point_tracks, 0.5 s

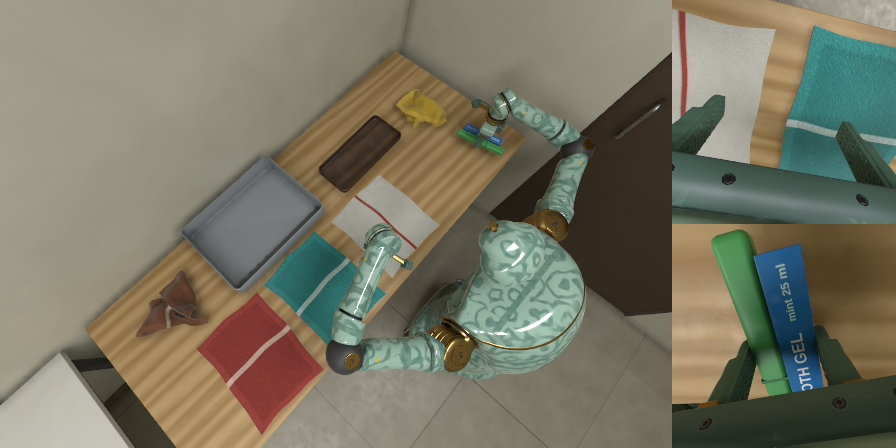R 563 -332 1293, 3 32 95, 52 -81 26, 55. L 123 113 1036, 2 33 94, -70 68 -22, 110. Base. Camera 1180, -2 -33 -94
0: (493.1, 118.1, 1.180)
1: (476.3, 144.6, 1.283)
2: (484.2, 130.1, 1.303)
10: (378.5, 249.6, 0.923)
11: (360.5, 274.5, 1.021)
12: (388.5, 244.9, 1.050)
base: (0.000, 0.000, 0.000)

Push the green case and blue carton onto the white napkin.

0: (472.3, 137.3, 1.149)
1: (460.1, 163.8, 1.251)
2: (461.5, 147.0, 1.274)
10: (378.5, 249.7, 0.923)
11: (360.4, 274.5, 1.021)
12: (388.5, 244.9, 1.050)
